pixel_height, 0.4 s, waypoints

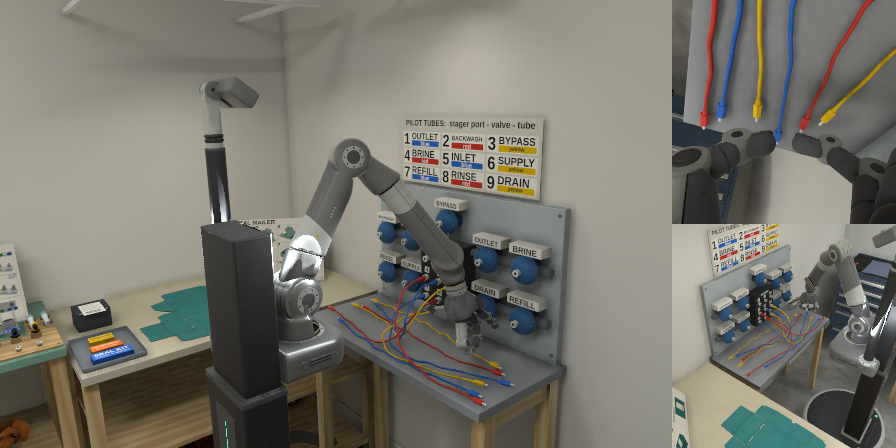R 374 718 1413, 28 96 -10, 50 -6 86, 16, tips 0 -21 158, 30 125 157, 0 18 160, -30 125 157. Base. Camera 810, -1 23 97, 100 4 0

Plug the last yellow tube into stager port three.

R482353039512518520499t500500500i500499500m500501500r500500500 B500500500
